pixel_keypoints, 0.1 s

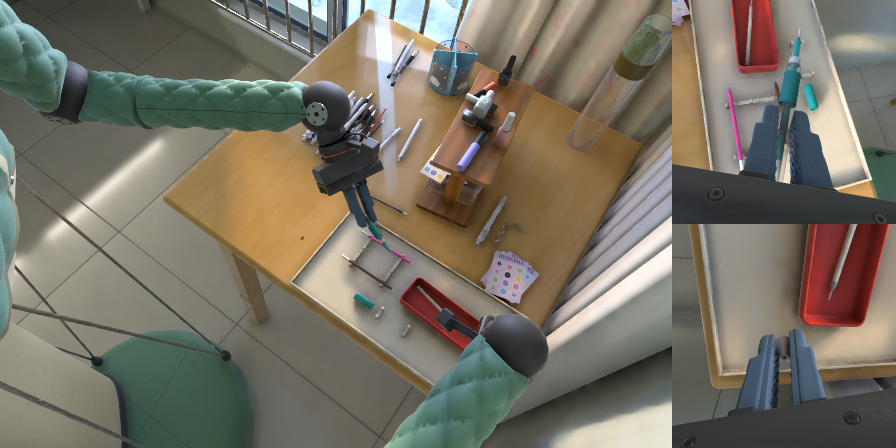R 236 234 857, 0 34 94, 38 -87 31, 11. L 54 -11 897, 35 88 33, -86 44 -26, 11. Base. Camera 1682, 2 -49 -87

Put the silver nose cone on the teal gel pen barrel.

R650693493627695503630678496 L506398500523493501534486498 B500500500
